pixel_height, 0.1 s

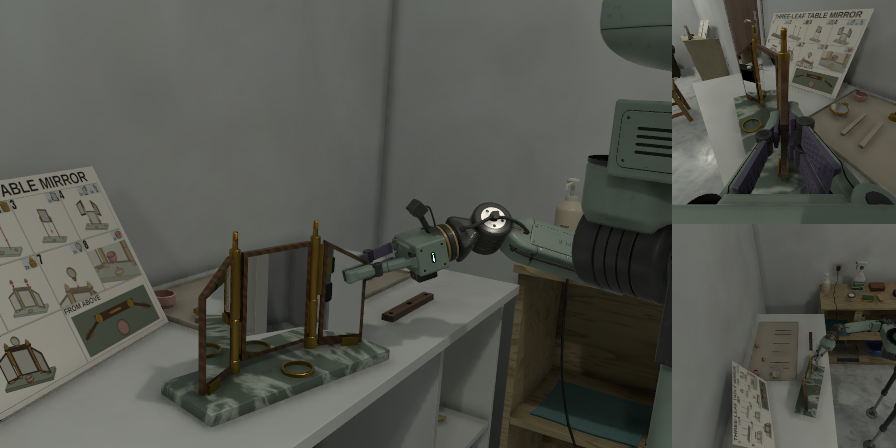R 43 293 1021, -91 26 -32, -34 0 94, 7. Base. Camera 428, 1 21 98, 100 -5 0

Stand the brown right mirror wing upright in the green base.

R352273135500500500493 B500500500
